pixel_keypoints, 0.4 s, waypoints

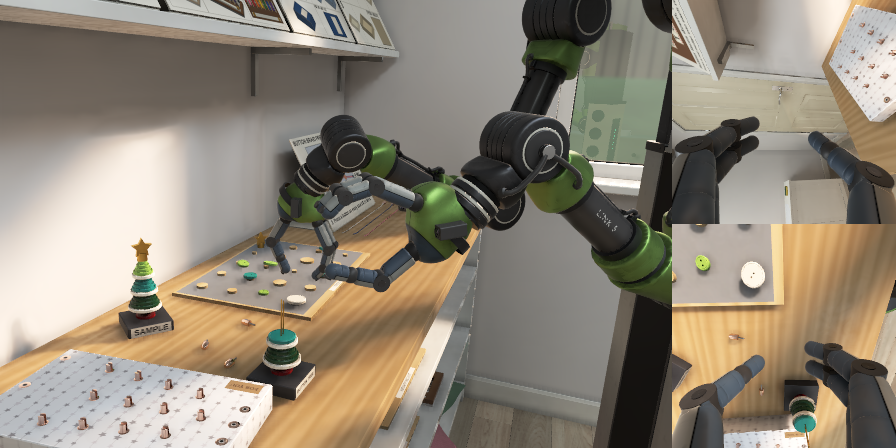R -61 77 993, -4 97 26, 97 10 -23, 43, tips 0 -30 145, 12 30 146, -12 30 146. L 0 17 595, -96 16 -22, 9 95 30, 53, tips 0 35 145, 12 -35 146, -12 -35 146. Base. Camera 1265, 4 -96 -26

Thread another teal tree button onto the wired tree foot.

R481473672470550678489560659t500501500i500498500m500499500 L602495501502572502495469500t500500500i500500500m500500500 B500500500
